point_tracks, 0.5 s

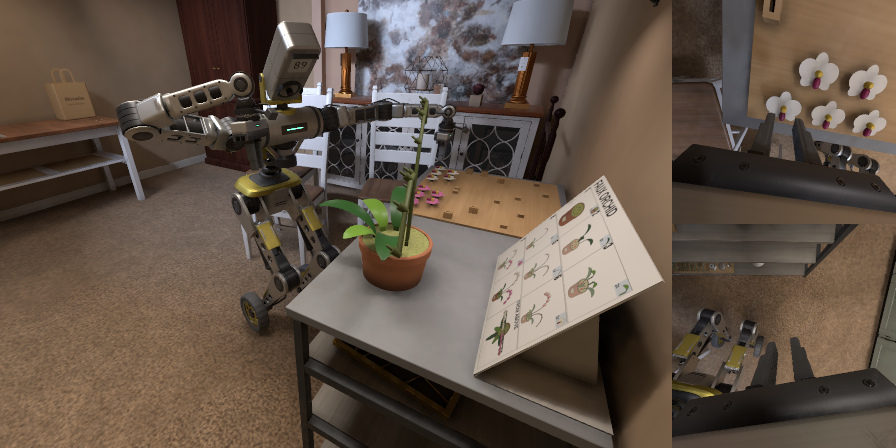R -224 -167 891, 10 93 37, -29 38 -88, 19. L 496 -313 1477, 0 89 46, -51 40 -76, 26. Base. Camera 1244, 0 -89 -46
0: (247.9, 119.8, 0.847)
1: (259.7, 162.6, 0.908)
2: (252.6, 165.5, 0.873)
10: (444.7, 130.5, 1.421)
11: (439.2, 157.7, 1.459)
12: (441.7, 155.4, 1.494)
base: (0.000, 0.000, 0.000)

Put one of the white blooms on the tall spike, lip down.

0: (248.0, 119.9, 0.847)
1: (259.8, 162.6, 0.908)
2: (252.6, 165.6, 0.874)
10: (444.5, 132.7, 1.426)
11: (439.2, 159.8, 1.464)
12: (441.3, 157.4, 1.500)
